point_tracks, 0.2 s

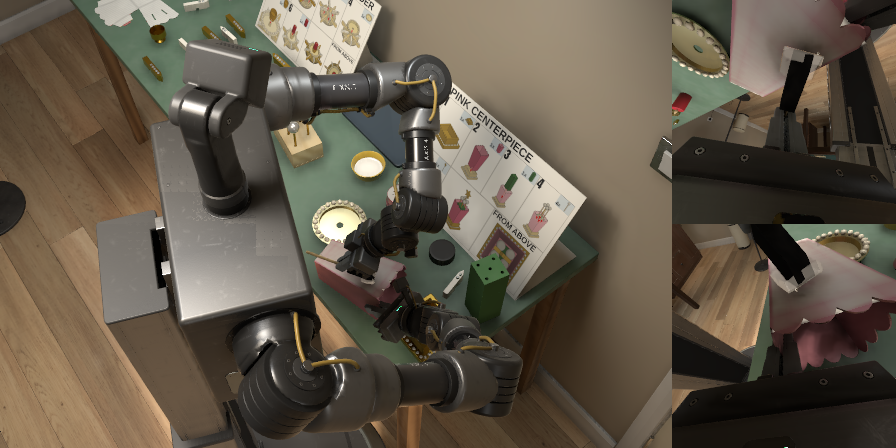R 80 183 1717, -59 -10 80, 65 -65 40, 2. L 15 85 1667, -52 38 77, -22 81 -54, 3. Base. Camera 1565, -6 -57 -82
0: (407.6, 317.2, 1.621)
1: (368.1, 309.7, 1.712)
2: (374.4, 302.9, 1.721)
10: (373.1, 242.8, 1.574)
11: (340.7, 267.5, 1.660)
12: (343.0, 258.3, 1.673)
base: (0.000, 0.000, 0.000)

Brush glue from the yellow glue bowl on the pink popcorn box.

0: (407.7, 317.1, 1.621)
1: (368.3, 309.4, 1.713)
2: (374.2, 303.1, 1.721)
10: (362.7, 237.9, 1.603)
11: (327.6, 257.5, 1.688)
12: (330.2, 249.7, 1.699)
